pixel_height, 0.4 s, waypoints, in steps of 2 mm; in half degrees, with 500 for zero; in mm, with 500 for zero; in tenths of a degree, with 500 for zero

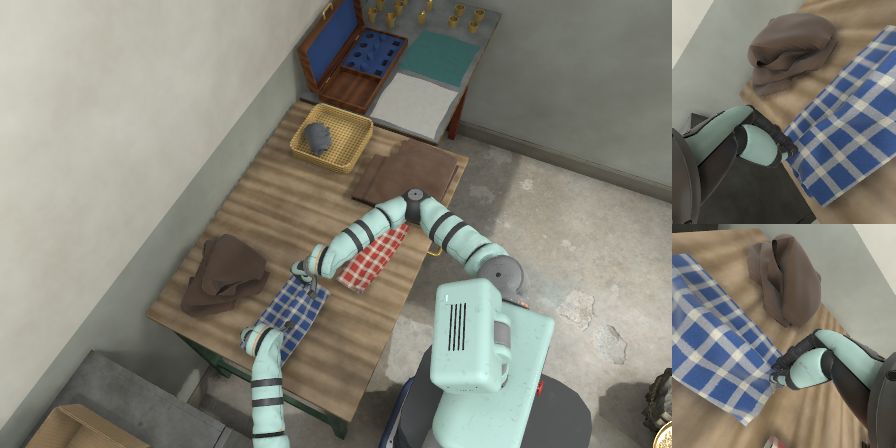R -150 1276 551, 13 99 -8, -84 15 52, 0, tips 13 33 105, 18 42 105, 4 38 105. L -270 1277 368, 13 99 -9, 82 -15 -55, 0, tips 10 -37 103, 17 -34 102, 4 -42 106. Base. Camera 2148, -4 86 50, 100 5 0

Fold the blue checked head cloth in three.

R298279424491502486500t505534481i497479488m501489493 L252340424491500487500t506474485i497516490m500512493 B500500500
